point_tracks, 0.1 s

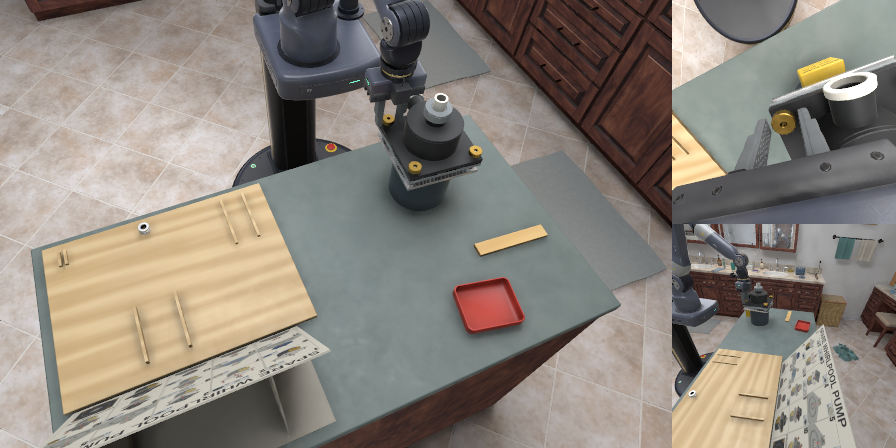R 111 -224 1044, -3 55 83, 96 -21 18, 35. Base. Camera 1782, 3 -55 -83
0: (395.7, 70.6, 0.944)
1: (375.6, 118.9, 1.039)
2: (400.1, 114.5, 1.049)
base: (0.000, 0.000, 0.000)

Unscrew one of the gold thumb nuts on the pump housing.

0: (396.0, 71.0, 0.946)
1: (375.4, 118.0, 1.043)
2: (400.7, 115.9, 1.049)
